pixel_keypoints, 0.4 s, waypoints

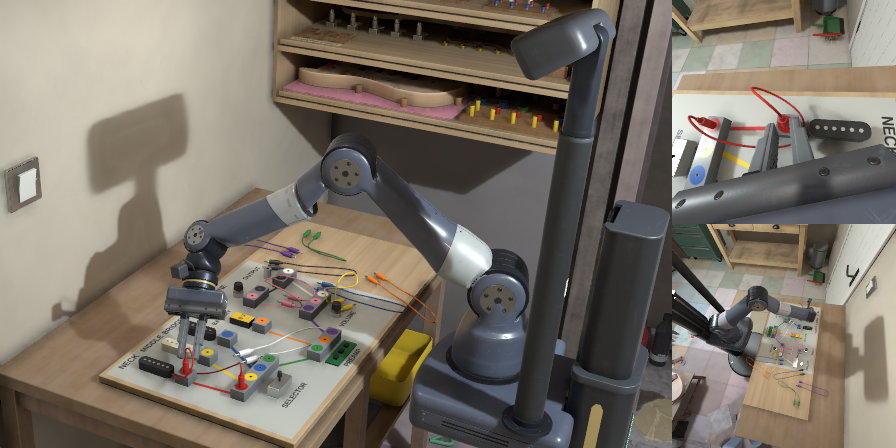R -279 243 1711, -11 94 -33, -99 -9 7, 17. Base. Camera 1035, 5 -90 -43

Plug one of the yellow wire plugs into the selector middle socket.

R371545495374638499355636500 B500500500
